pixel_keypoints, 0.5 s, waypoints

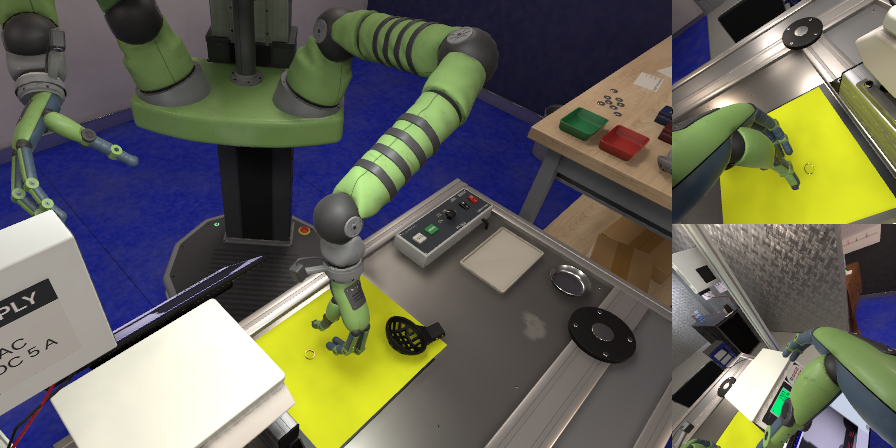R -346 -55 711, 68 71 20, -47 62 -63, 118, tips 15 -28 141, 23 110 144, 6 110 144. L -18 196 890, -37 53 77, -65 -73 19, 30, tips 15 -18 147, 23 -63 144, 6 -63 144. Camera 1625, 8 -72 -68

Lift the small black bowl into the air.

R195349500296403500222485500 L503646524473659529491695527t500500500i501500500m500500500
